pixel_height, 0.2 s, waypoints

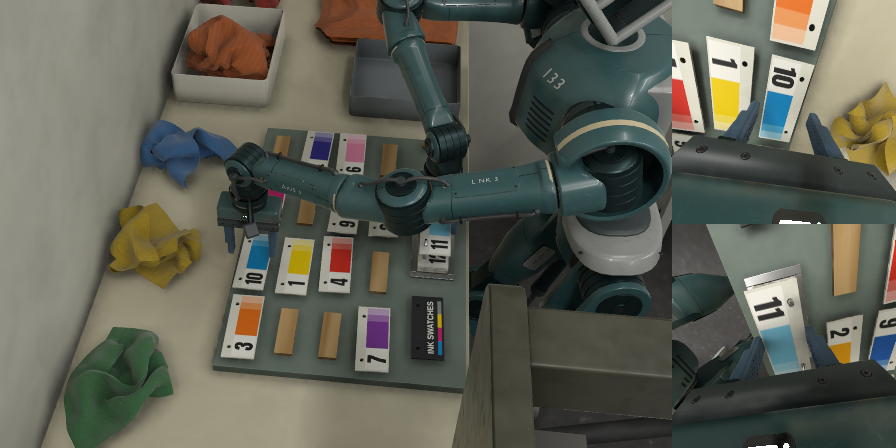R 211 1252 1193, 1 100 1, -100 1 10, 57. L -137 1266 1143, -1 100 -1, -99 -1 12, 66. Base. Camera 1334, 1 72 69, 100 -2 0

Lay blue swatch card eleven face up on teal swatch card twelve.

R434233059500500500495 L253255047501498500501 B499500500
